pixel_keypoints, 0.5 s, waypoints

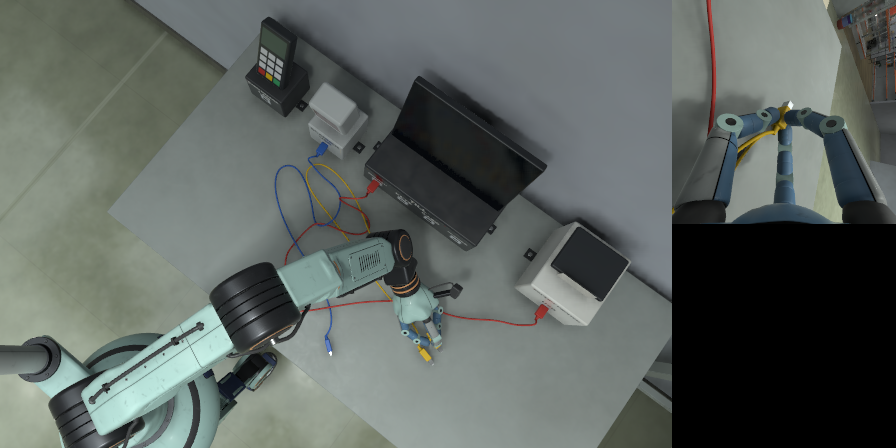R 207 245 1112, 42 78 46, -60 62 -51, 9, tips 0 -14 146, 8 5 144, -12 8 146. Base. Camera 1199, -2 -17 -99

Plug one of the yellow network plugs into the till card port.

R568627393598661416594675423t500507497i496497498m508494496 B500500500
